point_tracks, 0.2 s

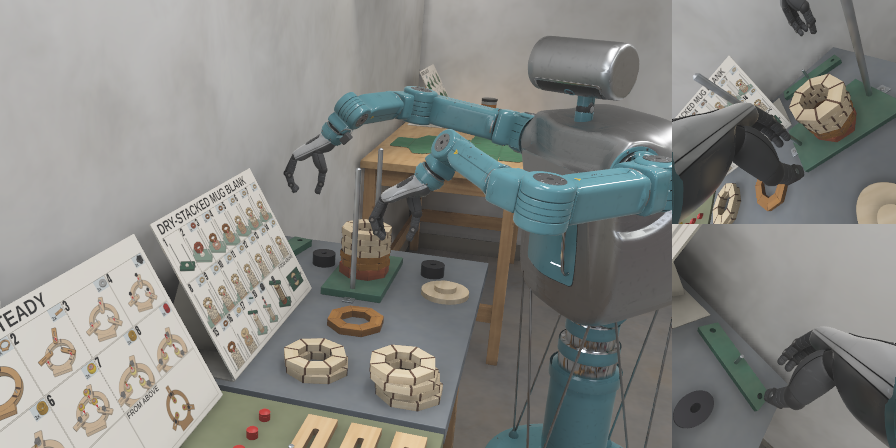R -73 -90 1791, -4 95 31, -98 -9 16, 41, tips 15 19 125, 21 75 125, 4 75 125. L 129 21 1556, -4 95 32, 98 10 -18, 42, tips 15 -18 124, 21 -76 126, 4 -75 126. Base. Camera 652, 4 -95 -31
0: (306.6, 138.8, 1.754)
1: (317.6, 187.7, 1.786)
2: (293.3, 185.7, 1.796)
3: (0.015, 0.019, 0.125)
4: (0.021, 0.075, 0.125)
5: (0.004, 0.075, 0.125)
10: (399.2, 178.6, 1.518)
11: (409.7, 234.1, 1.551)
12: (380.9, 231.0, 1.562)
13: (0.015, -0.018, 0.124)
14: (0.021, -0.076, 0.126)
15: (0.004, -0.075, 0.126)
base: (0.000, 0.000, 0.000)

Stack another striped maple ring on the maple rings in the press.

0: (306.6, 138.7, 1.754)
1: (317.4, 187.7, 1.786)
2: (293.3, 185.6, 1.796)
10: (396.4, 190.7, 1.473)
11: (407.6, 247.6, 1.506)
12: (377.5, 244.9, 1.514)
14: (0.021, -0.075, 0.126)
15: (0.004, -0.075, 0.125)
